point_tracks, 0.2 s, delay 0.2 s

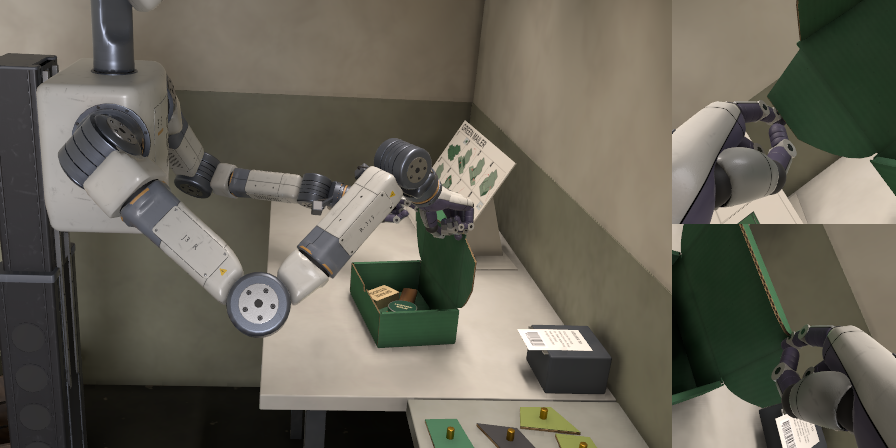R 197 45 1422, 19 93 32, 62 -37 69, 0, tips 33 78 94, 29 109 121, 5 40 64, -9 37 58, -22 38 55. L 152 7 1797, 69 72 8, -69 61 39, 0, tips 33 -78 95, 29 -110 121, 5 -40 64, -10 -38 59, -22 -38 55. Base. Camera 745, 5 -94 -35
0: (435.5, 184.5, 1.383)
1: (442.9, 250.2, 1.415)
2: (448.7, 245.9, 1.429)
3: (0.033, 0.078, 0.094)
4: (0.029, 0.109, 0.121)
5: (0.005, 0.040, 0.064)
6: (-0.009, 0.037, 0.058)
7: (-0.022, 0.038, 0.055)
10: (366.2, 187.5, 1.787)
11: (399.4, 228.8, 1.801)
12: (405.8, 223.4, 1.794)
13: (0.033, -0.078, 0.095)
14: (0.029, -0.110, 0.121)
15: (0.005, -0.040, 0.064)
16: (-0.010, -0.038, 0.059)
17: (-0.022, -0.038, 0.055)
base: (0.000, 0.000, 0.000)

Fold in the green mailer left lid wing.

0: (435.5, 184.3, 1.384)
1: (442.9, 250.0, 1.415)
2: (448.7, 245.6, 1.429)
3: (0.033, 0.078, 0.095)
4: (0.029, 0.110, 0.121)
6: (-0.010, 0.037, 0.058)
10: (355.3, 188.7, 1.773)
11: (388.8, 230.3, 1.787)
12: (395.2, 224.9, 1.779)
17: (-0.022, -0.037, 0.056)
